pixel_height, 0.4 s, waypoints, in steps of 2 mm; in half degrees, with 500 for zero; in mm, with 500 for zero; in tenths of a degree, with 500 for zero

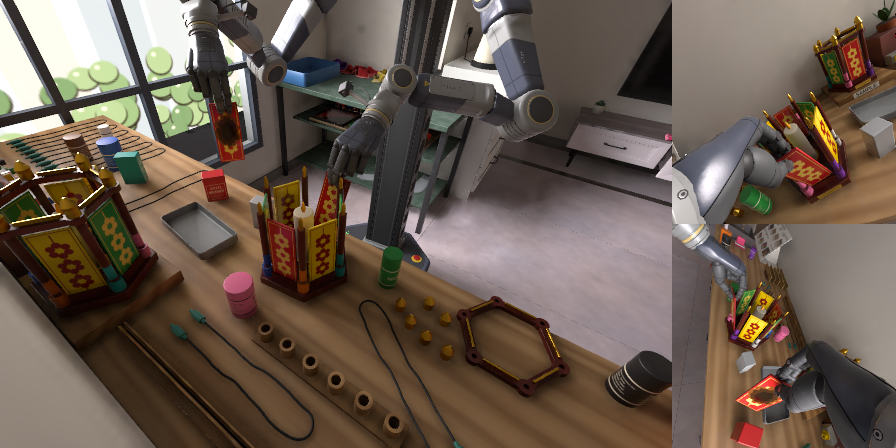R -238 254 701, 0 100 0, 30 0 -95, 0, tips 15 39 123, 23 50 125, 6 51 125, -10 43 56, -22 42 51. L 17 352 567, -27 94 -21, 47 32 82, 0, tips 15 -40 123, 23 -52 124, 6 -51 125, -10 -43 56, -22 -42 51. Base. Camera 1307, 3 64 77, 100 -4 0

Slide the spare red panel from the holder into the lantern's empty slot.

R223106526t509550462i490467477m497473481r500500500l501499501 L329182476504498488500t508450461i494526484m497529477r500500500l500500500 B500500500
